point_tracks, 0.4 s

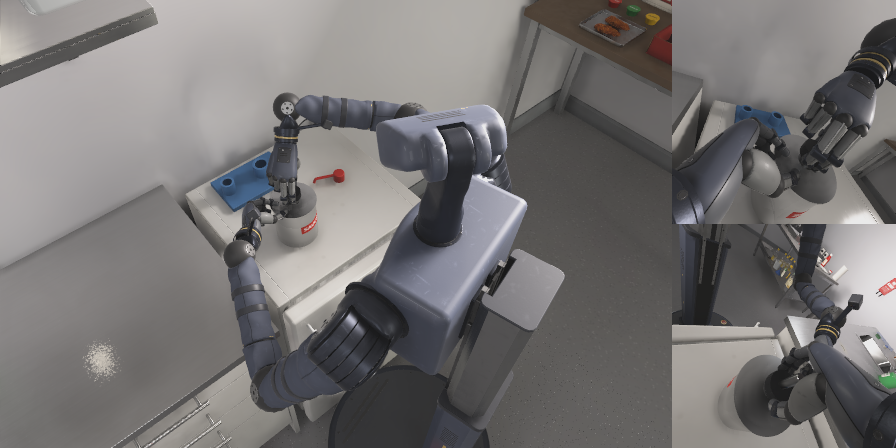R -117 -86 1393, 1 62 78, -13 78 -62, 42, tips 15 18 125, 23 75 125, 6 75 125, -10 41 66, -21 39 60. L -153 -42 1394, 69 -21 69, 65 60 -47, 12, tips 20 -25 124, 18 -62 123, 6 -44 72, -10 -41 64, -21 -39 58. Base. Camera 1220, -3 -61 -79
0: (287.1, 158.0, 1.300)
1: (293.0, 182.2, 1.413)
2: (288.7, 199.4, 1.374)
3: (0.015, 0.018, 0.125)
4: (0.023, 0.075, 0.125)
5: (0.006, 0.075, 0.125)
6: (-0.010, 0.041, 0.066)
7: (-0.021, 0.039, 0.060)
10: (240.5, 216.3, 1.310)
11: (281.1, 210.6, 1.386)
12: (273.7, 203.6, 1.401)
13: (0.020, -0.025, 0.124)
14: (0.018, -0.062, 0.123)
15: (0.006, -0.044, 0.072)
16: (-0.010, -0.041, 0.064)
17: (-0.021, -0.039, 0.058)
base: (0.000, 0.000, 0.000)

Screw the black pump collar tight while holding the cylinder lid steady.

0: (286.8, 157.9, 1.303)
1: (292.4, 184.6, 1.410)
2: (288.8, 196.4, 1.383)
3: (0.018, 0.050, 0.116)
4: (0.022, 0.058, 0.122)
5: (0.005, 0.059, 0.121)
6: (-0.010, 0.040, 0.061)
7: (-0.020, 0.039, 0.055)
10: (241.1, 218.3, 1.320)
11: (282.2, 214.2, 1.394)
12: (273.2, 205.6, 1.413)
13: (0.015, -0.023, 0.124)
14: (0.015, -0.071, 0.125)
16: (-0.010, -0.041, 0.063)
17: (-0.021, -0.039, 0.057)
